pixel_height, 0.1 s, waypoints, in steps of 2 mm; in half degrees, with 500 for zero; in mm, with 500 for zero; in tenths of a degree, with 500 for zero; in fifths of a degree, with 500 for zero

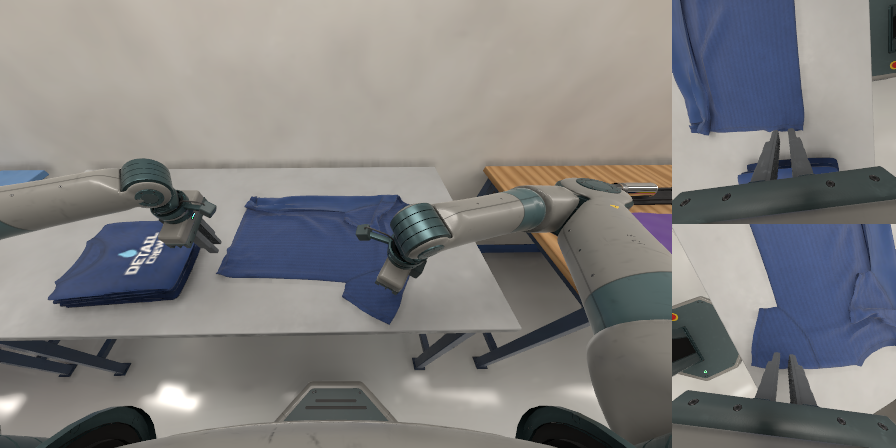R 131 519 277, 1 98 20, 51 -18 84, 16. L -343 510 376, 0 98 19, 0 19 -98, 16. Base. Head 0 48. Camera 1434, 0 74 67, 100 0 0

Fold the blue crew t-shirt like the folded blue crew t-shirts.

R386278458 L213244462501500500500 B500500500 E500499
